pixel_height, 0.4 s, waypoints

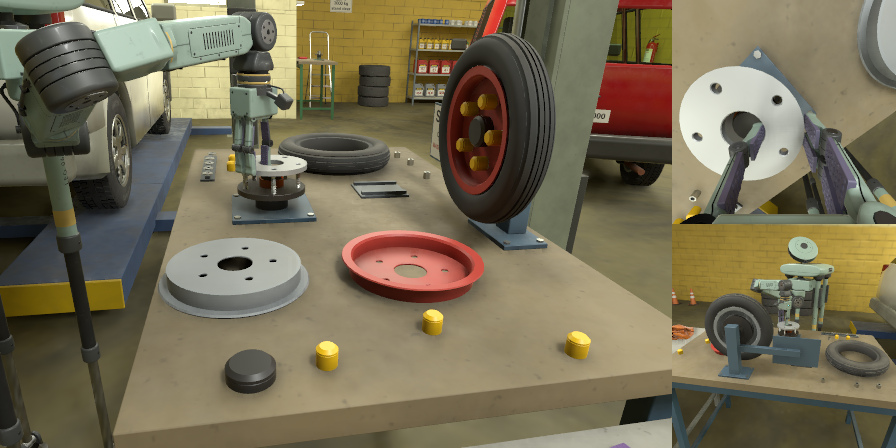R -154 241 971, 0 100 -1, -52 -1 -86, 49. Base. Camera 357, 1 35 93, 100 -3 0

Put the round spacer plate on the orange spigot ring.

R255165107501500500488 B500500500
